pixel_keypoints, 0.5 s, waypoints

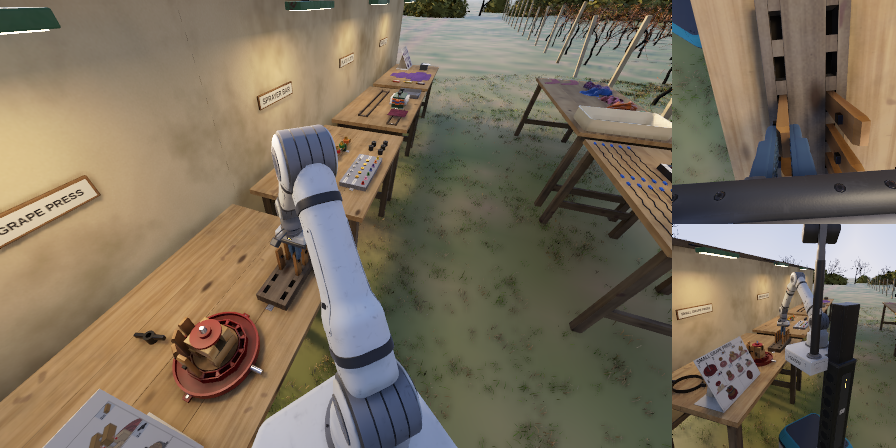R -146 113 928, 0 74 67, -93 -25 28, 11. Base. Camera 844, 0 -74 -67

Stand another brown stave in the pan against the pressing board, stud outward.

R443498397450540406446536406 B501500500
